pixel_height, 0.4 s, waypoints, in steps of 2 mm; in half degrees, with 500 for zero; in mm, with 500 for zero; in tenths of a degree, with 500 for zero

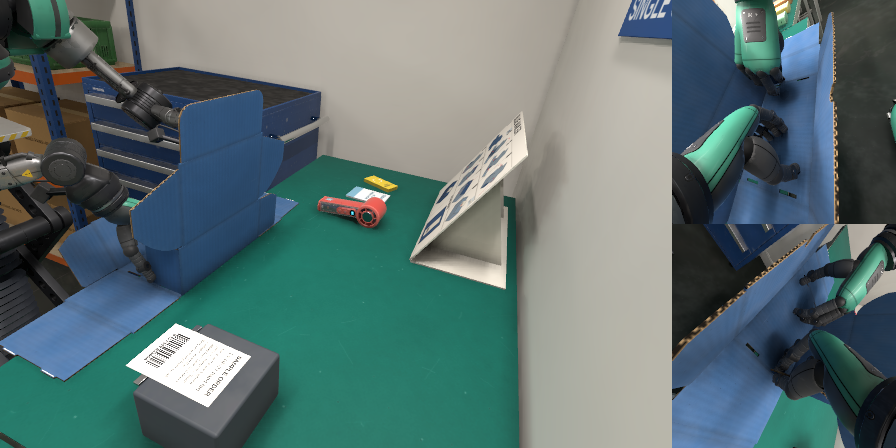R -267 418 543, 32 88 -36, 40 22 89, 10, tips 17 34 123, 21 46 124, 13 71 130, -12 46 122, -28 49 110. L -250 425 700, -5 100 1, -15 -1 99, 55, tips 15 -12 124, 21 -82 125, 4 -83 125, -13 -82 122, -27 -84 110. Base. Camera 1244, 4 48 88, 100 -9 0

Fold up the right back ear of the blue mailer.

R157279404497509502490t503526489i498484492m502513500r500500500l500501500 L200229411493497506504t501500500i500500500m500491503r500501500l500500500 B500500500
